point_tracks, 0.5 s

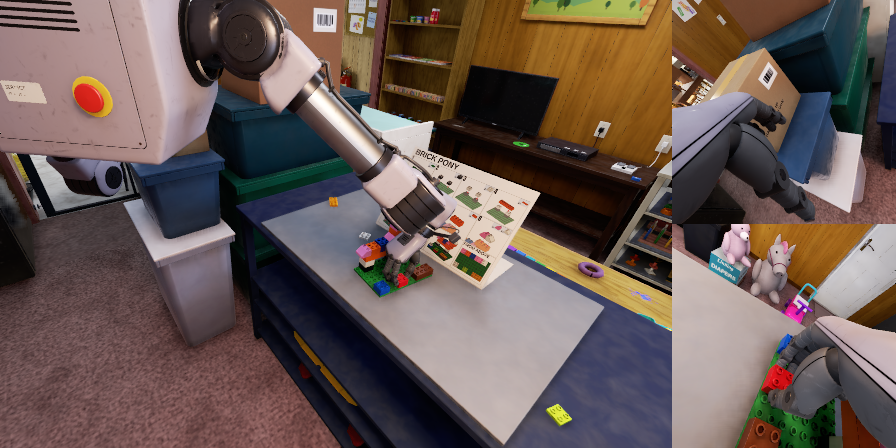R 178 150 910, -4 85 52, -88 22 -43, 25, tips 14 25 124, 22 65 125, 5 66 125, -12 43 56, -28 40 51. L -589 -320 986, -5 84 54, -8 53 -84, 96, tips 15 12 123, 26 -105 124, 5 -106 125, -16 -106 122, -40 -102 103. Base. Camera 642, 5 -84 -53
0: (406.2, 241.4, 0.848)
1: (405.8, 274.8, 0.920)
2: (392.9, 279.5, 0.901)
3: (0.014, 0.025, 0.124)
4: (0.022, 0.065, 0.125)
5: (0.005, 0.066, 0.125)
6: (-0.012, 0.043, 0.056)
7: (-0.028, 0.040, 0.051)
10: (126.8, 72.8, 0.921)
11: (126.4, 121.6, 0.937)
12: (149.0, 111.6, 1.034)
13: (0.015, 0.012, 0.123)
14: (0.026, -0.105, 0.124)
15: (0.005, -0.106, 0.125)
16: (-0.016, -0.106, 0.122)
17: (-0.040, -0.102, 0.103)
base: (0.000, 0.000, 0.000)

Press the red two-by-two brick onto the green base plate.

0: (405.7, 241.2, 0.848)
1: (406.1, 274.4, 0.920)
2: (392.4, 279.5, 0.900)
3: (0.014, 0.024, 0.124)
4: (0.022, 0.066, 0.125)
5: (0.005, 0.067, 0.125)
10: (126.6, 72.8, 0.921)
11: (126.1, 121.6, 0.936)
12: (148.7, 111.6, 1.034)
